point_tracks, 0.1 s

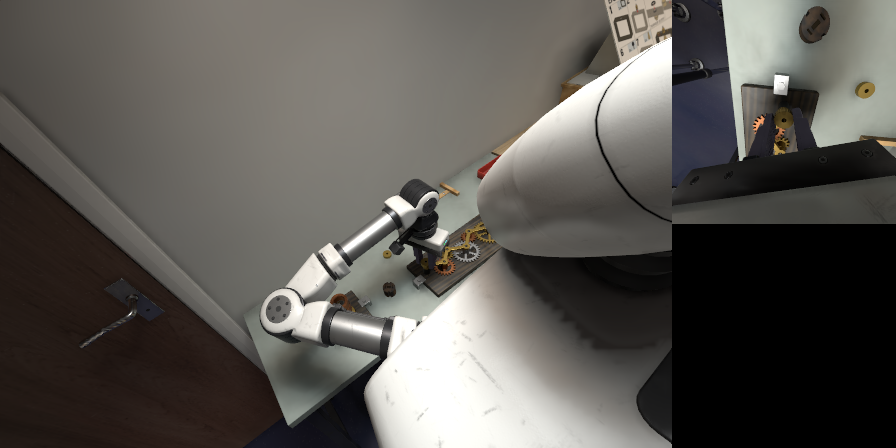R 235 97 809, 26 69 68, -74 -31 60, 25. Base. Camera 746, -26 -69 -68
0: (421.4, 229.3, 0.727)
1: (432.7, 263.3, 0.795)
2: (417.0, 256.9, 0.822)
base: (0.000, 0.000, 0.000)

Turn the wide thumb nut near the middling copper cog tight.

0: (421.7, 229.5, 0.727)
1: (435.3, 265.2, 0.789)
2: (415.2, 255.5, 0.827)
